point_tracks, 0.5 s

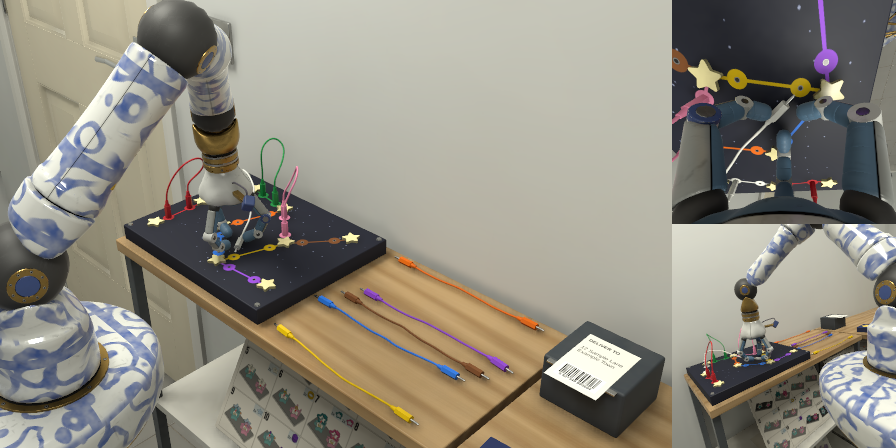R -180 31 1462, 8 86 50, -100 9 0, 32, tips 0 -24 132, 21 12 132, -21 12 132. Base. Camera 788, -2 -87 -50
0: (223.3, 180.3, 1.402)
1: (247.6, 239.4, 1.462)
2: (218.5, 242.0, 1.462)
3: (0.000, -0.024, 0.132)
4: (0.021, 0.012, 0.132)
5: (-0.021, 0.012, 0.132)
base: (0.000, 0.000, 0.000)

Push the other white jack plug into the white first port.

0: (222.3, 170.1, 1.393)
1: (246.8, 230.1, 1.453)
2: (217.4, 232.6, 1.453)
3: (0.000, -0.024, 0.133)
